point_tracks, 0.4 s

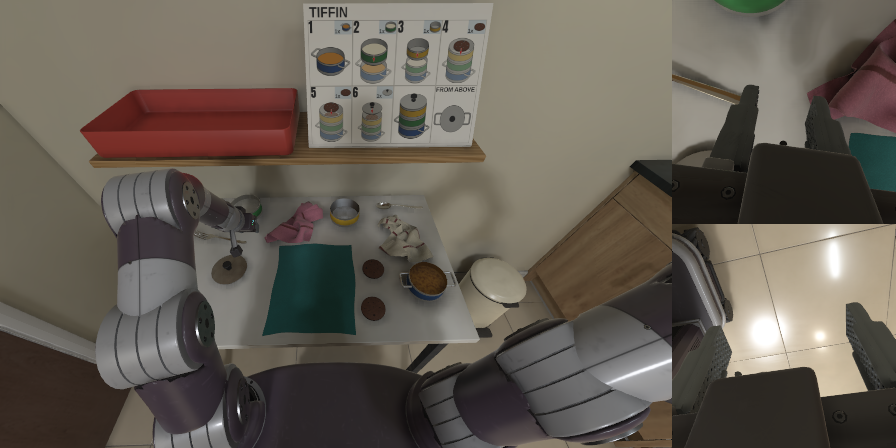R 528 288 551, 0 67 74, 100 0 0, 94. L -287 14 823, 0 18 98, 100 0 0, 40. Base. Head 0 48. Camera 701, 0 -67 -74
0: (621.3, 335.7, 0.461)
1: (549.0, 353.9, 0.551)
2: (600.7, 353.9, 0.551)
10: (233.3, 220.4, 0.705)
11: (256.9, 227.3, 0.823)
12: (238.6, 227.4, 0.823)
base: (0.000, 0.000, 0.000)
head: (-0.001, 0.838)

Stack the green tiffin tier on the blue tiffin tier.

0: (621.1, 335.6, 0.462)
1: (548.9, 353.8, 0.551)
2: (600.7, 353.8, 0.551)
10: (237.4, 213.8, 0.740)
11: (259.1, 217.8, 0.860)
12: (242.7, 217.9, 0.860)
